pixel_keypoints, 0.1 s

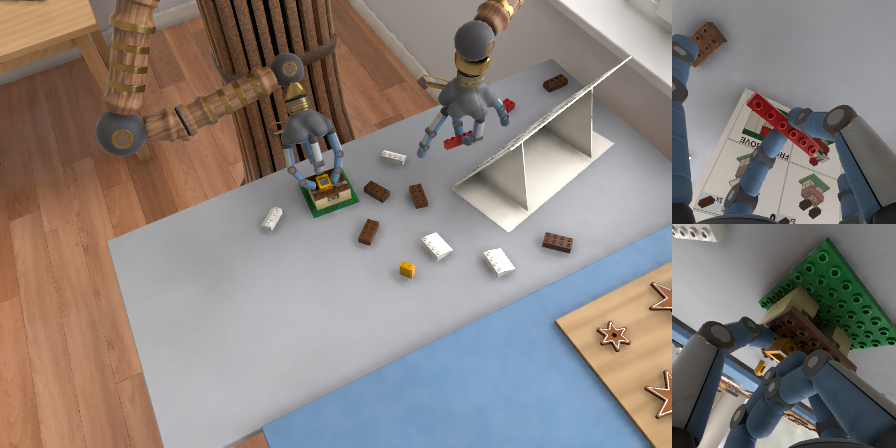R -36 -114 1484, 30 92 25, 93 -34 13, 36, tips 0 -28 178, -25 0 112, 1 28 182, 16 0 147. L 316 -217 1444, 10 59 80, -37 -73 58, 9, tips 0 19 181, 116 0 177, 0 -9 175, -116 0 177. Base. Camera 1197, -9 -58 -81

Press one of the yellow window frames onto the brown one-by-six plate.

R471363498477434499492427498t500510495i499500501m502494499r505500495 L630314500624365498628372502t500483491i501500499m501521485r500500500 B500500500
